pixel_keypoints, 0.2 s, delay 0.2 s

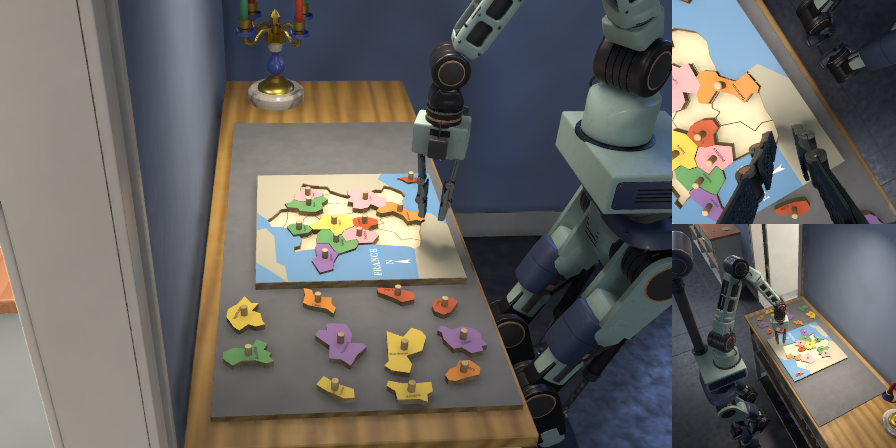R 183 -32 1406, -3 83 55, 96 17 -21, 24. Base. Camera 1650, 3 -83 -55

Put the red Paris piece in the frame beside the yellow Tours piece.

R602389500 B502568499
